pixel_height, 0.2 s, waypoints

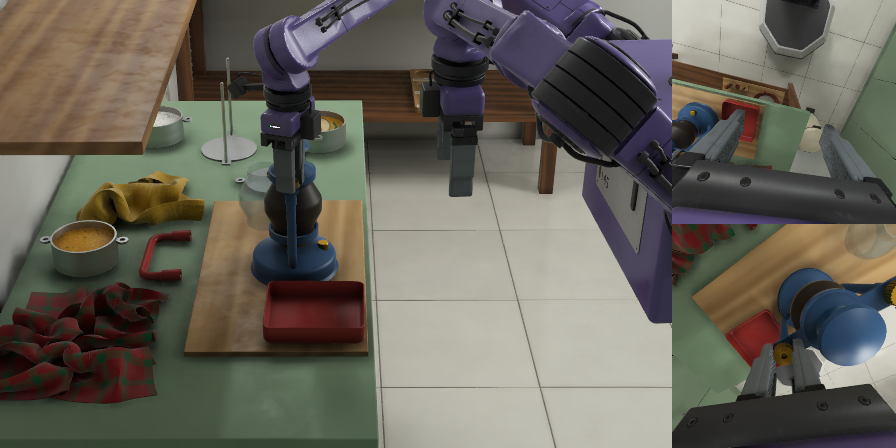R -72 766 1503, 0 100 0, 35 0 94, 24. L 149 640 1287, 0 100 0, 6 0 -100, 94. Base. Camera 972, 0 49 87, 100 0 0

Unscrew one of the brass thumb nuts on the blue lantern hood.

R289179205500501500515 L453167332 B500500500
